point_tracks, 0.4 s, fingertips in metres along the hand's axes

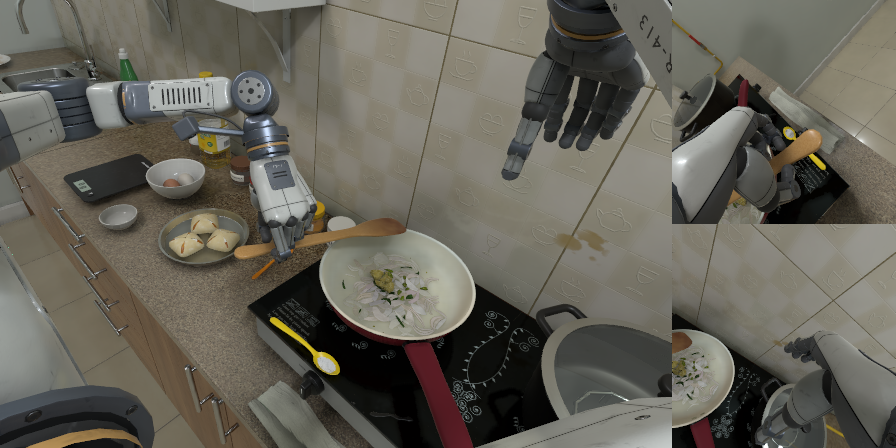R 204 -76 407, -7 79 61, 69 -40 60, 96, tips 15 -12 123, 21 106 124, 4 106 125, -13 107 122, -28 104 102. L -92 41 596, -10 80 60, -49 -56 67, 11, tips 18 -27 107, 19 -62 108, 6 -45 63, -10 -42 56, -22 -41 51. Camera 648, 7 -79 -61
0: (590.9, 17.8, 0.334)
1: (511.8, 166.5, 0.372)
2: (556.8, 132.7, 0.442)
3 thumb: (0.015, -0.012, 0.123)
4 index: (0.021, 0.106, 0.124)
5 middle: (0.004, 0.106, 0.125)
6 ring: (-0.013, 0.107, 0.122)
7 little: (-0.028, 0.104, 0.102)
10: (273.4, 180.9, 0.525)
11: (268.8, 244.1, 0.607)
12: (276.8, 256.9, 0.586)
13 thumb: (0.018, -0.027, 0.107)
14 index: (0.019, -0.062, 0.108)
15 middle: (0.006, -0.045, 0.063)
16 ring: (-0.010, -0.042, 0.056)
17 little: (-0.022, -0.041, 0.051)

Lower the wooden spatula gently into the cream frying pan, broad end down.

0: (591.2, 18.0, 0.334)
1: (511.9, 166.6, 0.373)
2: (556.9, 132.8, 0.442)
10: (330.7, 215.2, 0.524)
11: (311.1, 278.9, 0.595)
12: (317.2, 287.9, 0.582)
13 thumb: (0.017, -0.031, 0.104)
14 index: (0.019, -0.054, 0.105)
17 little: (-0.021, -0.041, 0.052)
